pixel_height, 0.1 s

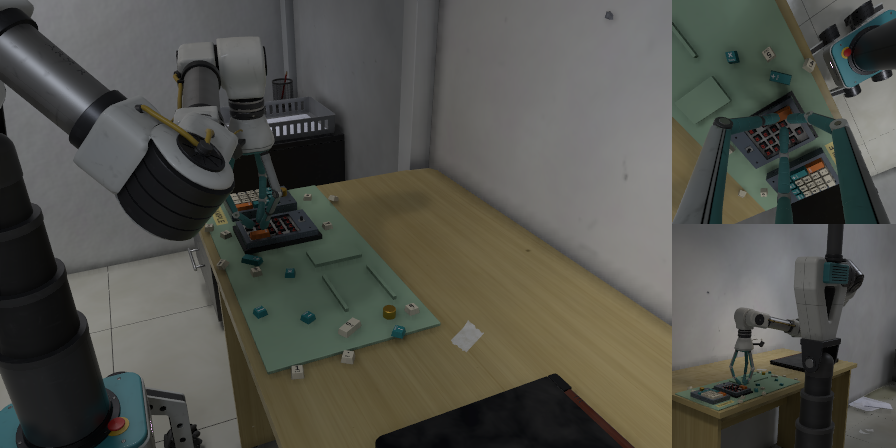R -155 473 909, 0 100 0, -77 0 64, 14, tips 0 -15 199, 10 6 199, -12 7 199. Base. Camera 528, -1 47 88, 100 2 0

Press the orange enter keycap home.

R259218058500500500492t500505500i496498500m504498500 B500500500
